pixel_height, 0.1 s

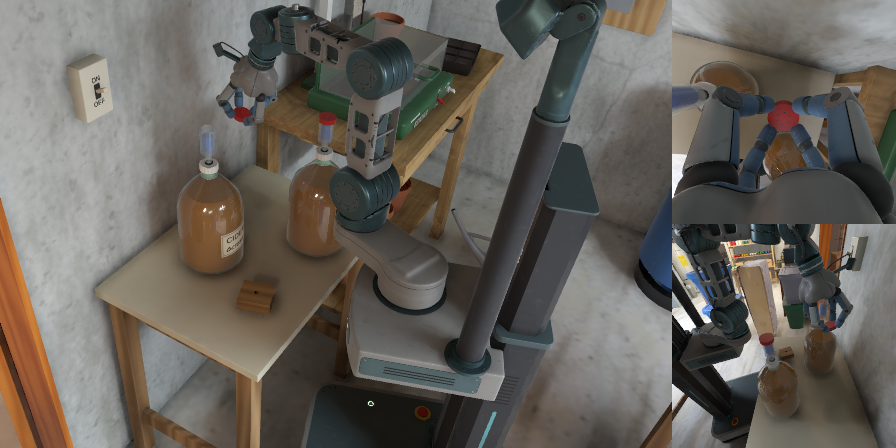R -147 783 1357, -25 94 24, 86 10 50, 37, tips 0 -29 155, 27 0 155, 0 26 154, -28 0 155. Base. Camera 1149, 6 63 77, 100 -9 0

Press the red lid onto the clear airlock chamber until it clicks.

R231101404500491500485t500505498i489501495m500491496r511501495 B500500500
